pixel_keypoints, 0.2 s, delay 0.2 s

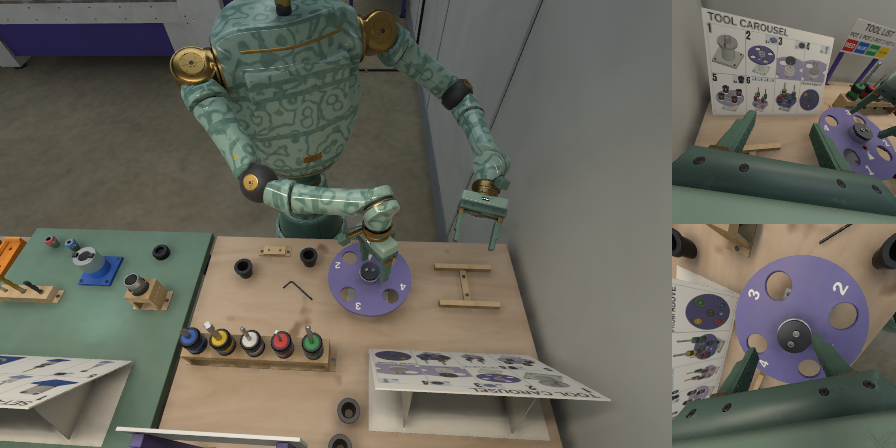R 99 110 909, 3 73 68, -54 -56 63, 75. L 345 43 877, -29 94 -18, -94 -25 21, 75. Base. Camera 971, -3 -59 -81

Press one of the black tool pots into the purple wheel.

R531507519546574506518551501 L646458500 B500500500
